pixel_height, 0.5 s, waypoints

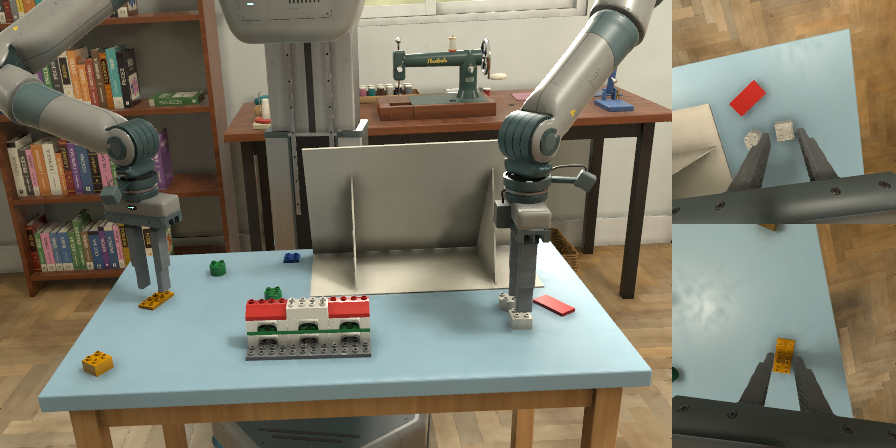R -354 519 1105, 0 100 0, -92 0 39, 34. L 270 506 968, 0 100 0, -5 0 -100, 46. Base. Camera 557, -2 36 93, 100 5 0

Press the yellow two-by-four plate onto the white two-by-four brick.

R154291020500500500497 L519295051 B500500500
